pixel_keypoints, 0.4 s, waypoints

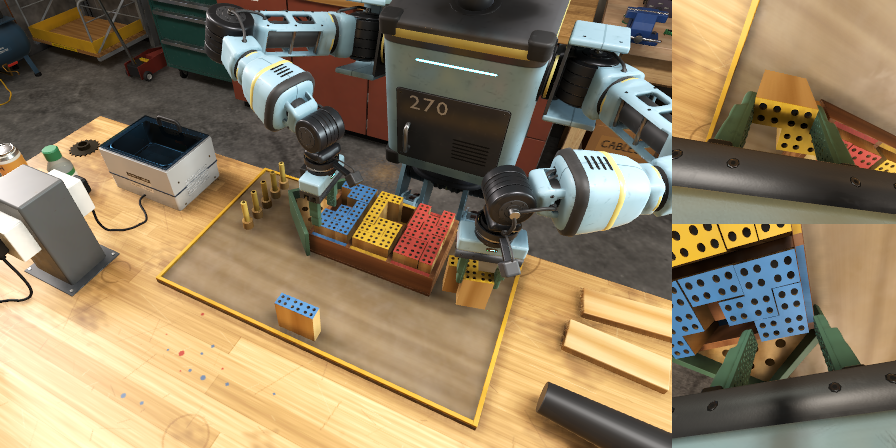R -26 -30 987, 2 70 71, -46 64 -62, 60. L 265 101 836, 0 70 71, -98 -15 16, 54. Base. Camera 800, -2 -71 -71

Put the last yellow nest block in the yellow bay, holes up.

R476445437487497438473524447 L648460482617531478651532490 B500500500
